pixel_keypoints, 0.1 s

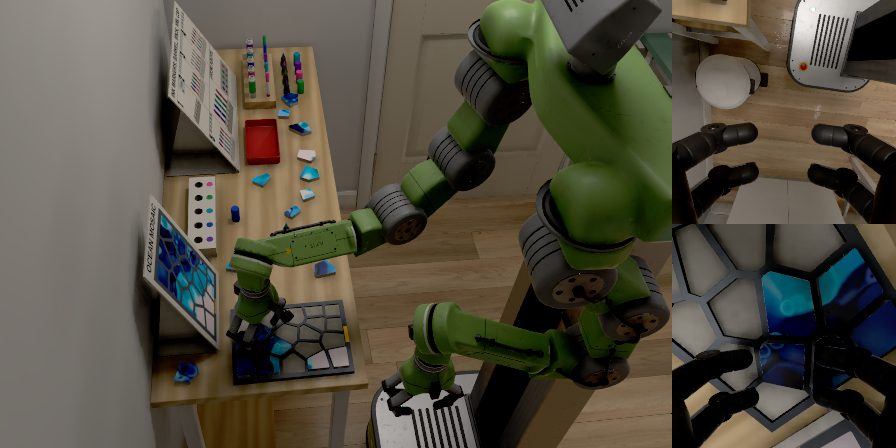R -168 230 1488, -5 66 75, -54 62 -57, 46, tips 18 -31 130, 18 31 131, -18 31 131, -18 -29 131. L 155 332 1284, -4 66 75, 98 -13 17, 40, tips 19 28 131, 18 -28 130, -18 -28 131, -18 28 130. Base. Camera 1302, 4 -66 -75

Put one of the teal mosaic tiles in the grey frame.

R418595498430626500410662497t500499500i500500500m500500500r500497500 L590715500i500500500m500500500r500500500 B500500500
